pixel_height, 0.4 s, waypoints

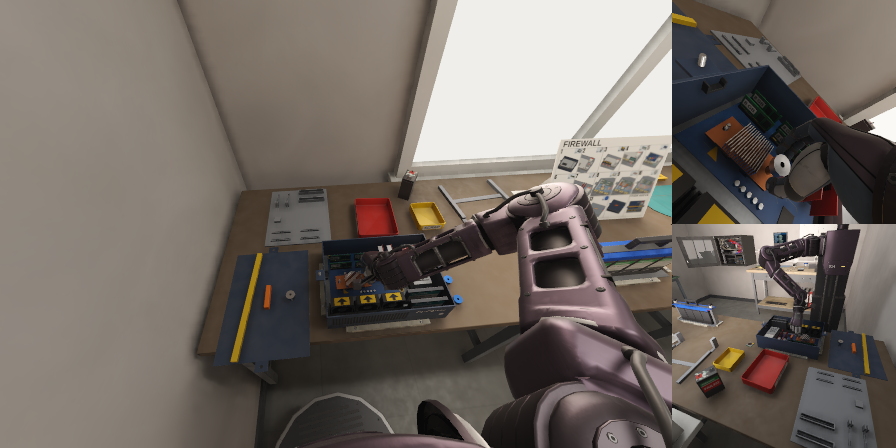R 92 603 343, 0 100 -1, -19 1 98, 28, tips 12 18 105, 20 59 105, 5 59 105, -8 34 52, -18 33 47. Base. Head -12 48. Camera 661, 0 74 67, 100 0 0

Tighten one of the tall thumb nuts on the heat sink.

R368273058500410501499t500501500i500499500m500500500r500500503l500500501 B500500500
